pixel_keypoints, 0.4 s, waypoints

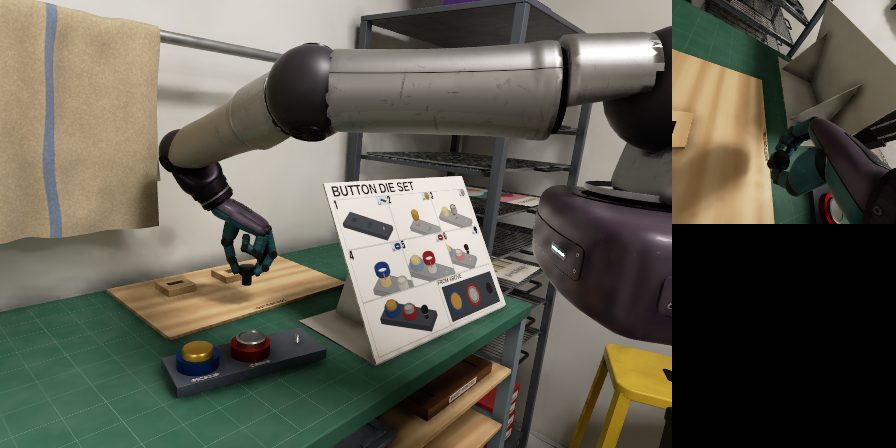R -165 80 850, -8 97 22, 97 2 26, 23, tips 15 27 124, 24 66 126, 6 65 125, -10 42 57, -22 42 51. Base. Camera 369, 7 -97 -22

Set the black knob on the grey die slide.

R420465385410569397426572382t503531488i497485495m500485494r500501500l500500500
